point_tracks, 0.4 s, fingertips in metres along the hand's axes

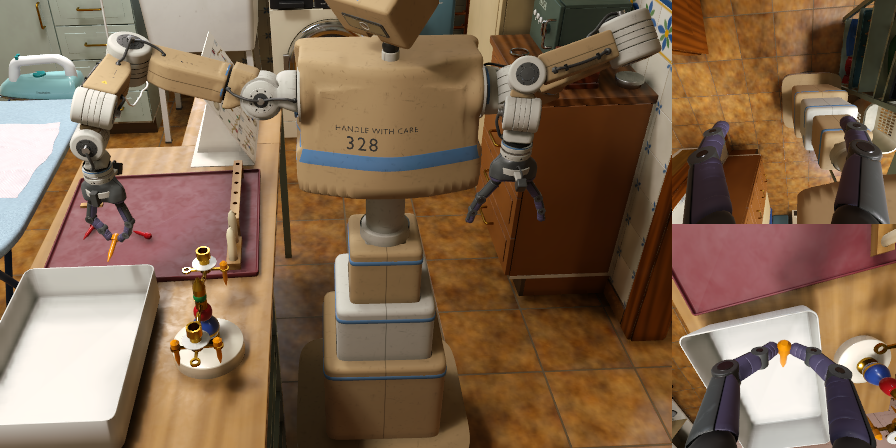R -477 24 1533, 2 80 60, 98 11 -17, 11, tips 0 -14 145, 0 14 146. L 354 -17 1483, 1 81 58, -100 2 -1, 126, tips 0 75 146, 0 -74 147. Base. Camera 1894, -1 -81 -58
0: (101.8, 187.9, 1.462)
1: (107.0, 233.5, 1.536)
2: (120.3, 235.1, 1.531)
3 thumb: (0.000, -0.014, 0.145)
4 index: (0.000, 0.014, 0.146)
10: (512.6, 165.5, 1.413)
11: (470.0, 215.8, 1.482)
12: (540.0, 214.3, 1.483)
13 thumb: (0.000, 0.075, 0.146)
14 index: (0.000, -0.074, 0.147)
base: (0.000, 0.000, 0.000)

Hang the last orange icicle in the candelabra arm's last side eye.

0: (125.7, 179.1, 1.450)
1: (147.0, 217.8, 1.540)
2: (151.4, 221.7, 1.527)
3 thumb: (0.000, -0.005, 0.142)
4 index: (0.000, -0.001, 0.140)
10: (512.9, 165.5, 1.413)
11: (470.2, 215.7, 1.482)
12: (540.2, 214.3, 1.483)
